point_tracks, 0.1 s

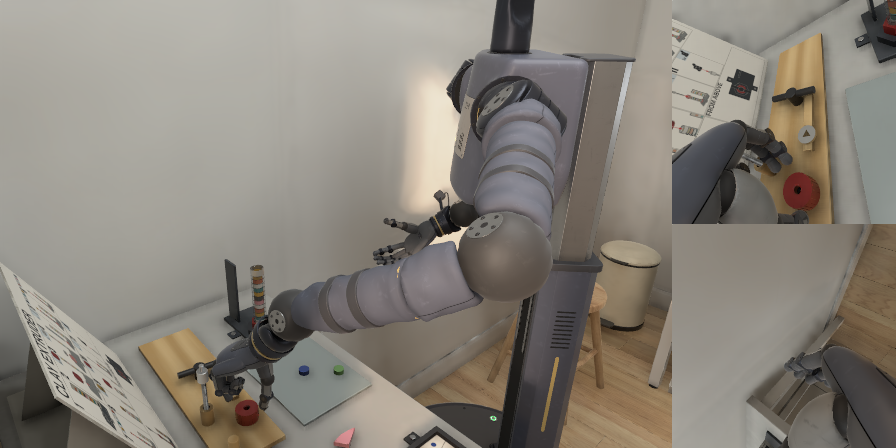R 124 39 1337, -97 -2 -25, -18 78 60, 96, tips 15 -12 123, 21 106 124, 4 106 125, -13 107 122, -28 104 102. L -148 286 837, 0 93 38, 91 16 -39, 48, tips 15 -16 124, 23 -78 125, 6 -78 125, -10 -40 66, -21 -39 60. Base. Camera 638, 0 -93 -38
0: (423.5, 238.4, 1.367)
1: (386.9, 220.7, 1.302)
2: (376.8, 253.9, 1.372)
3: (0.015, -0.012, 0.123)
4: (0.021, 0.106, 0.124)
5: (0.004, 0.106, 0.125)
6: (-0.013, 0.107, 0.122)
7: (-0.028, 0.104, 0.102)
10: (240.9, 334.5, 0.792)
11: (263.1, 401.4, 0.824)
12: (229.0, 389.4, 0.851)
13: (0.015, -0.016, 0.124)
14: (0.023, -0.078, 0.125)
15: (0.006, -0.078, 0.125)
16: (-0.010, -0.040, 0.066)
17: (-0.021, -0.039, 0.060)
base: (0.000, 0.000, 0.000)

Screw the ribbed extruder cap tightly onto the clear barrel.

0: (423.5, 238.3, 1.367)
1: (386.9, 220.6, 1.302)
2: (376.8, 253.9, 1.372)
10: (240.9, 335.1, 0.793)
11: (263.3, 401.8, 0.825)
12: (228.8, 390.2, 0.851)
14: (0.023, -0.079, 0.125)
15: (0.006, -0.079, 0.125)
